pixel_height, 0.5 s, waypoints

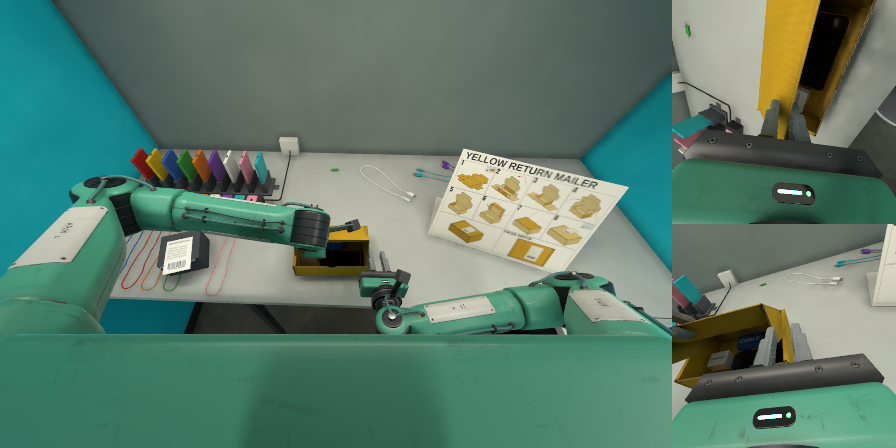R 113 601 309, -3 28 96, 100 9 0, 22. L -50 579 354, 0 89 45, 1 45 -89, 14. Base. Head 0 55. Camera 732, 0 82 57, 100 0 0

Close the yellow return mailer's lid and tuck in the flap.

R383247155465491517500 L318249117535500500497 B500500500
